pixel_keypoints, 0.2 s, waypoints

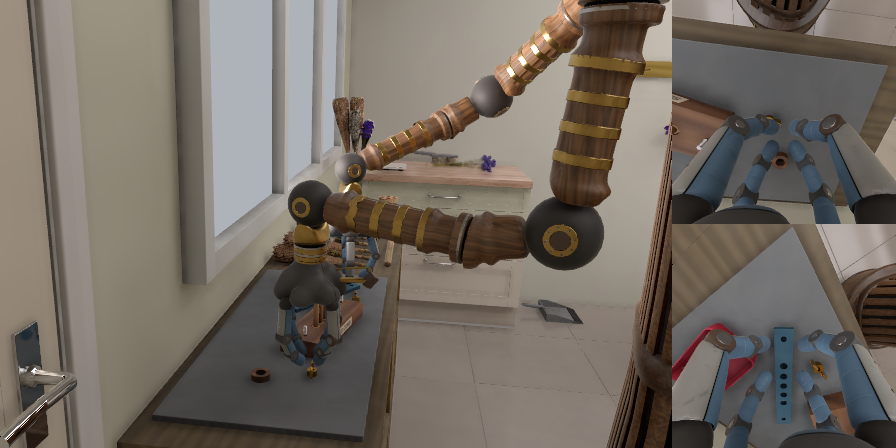R 30 131 1584, -3 97 24, 6 24 -97, 61, tips 0 -40 179, 40 0 179, 0 40 179, -40 0 179. L -49 238 1097, -2 97 24, 69 18 -70, 28, tips 0 23 179, 23 0 178, 0 -24 179, -24 0 179. Base. Camera 568, 3 -97 -24

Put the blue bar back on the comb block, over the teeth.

R512513502510570500511584505t500500500i500499500m500499500r501500500 L474598500483696498464681502i499500500m500500500r500500500 B500500500
